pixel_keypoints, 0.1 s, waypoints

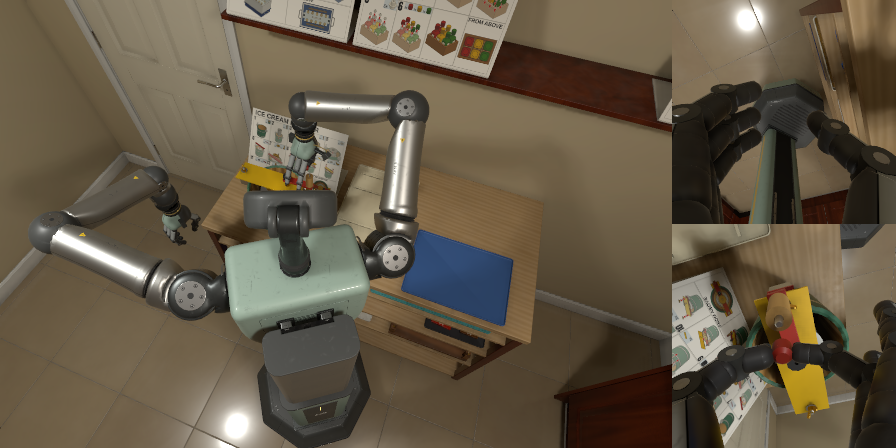R -102 -187 1264, -4 56 83, -51 70 -50, 11, tips 0 -17 129, 23 78 145, 0 13 131, -23 78 145. L -531 31 1326, -2 53 85, 74 -56 37, 38, tips 0 29 145, 23 -27 146, 0 -27 146, -23 -27 146. Base. Camera 1327, 3 -53 -85

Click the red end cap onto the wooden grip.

R470382505473417503470423507t500502498i500500500m500494497r500500500 L340484501359504502342519499t500500500i500500500m500500500r500500500 B500500500
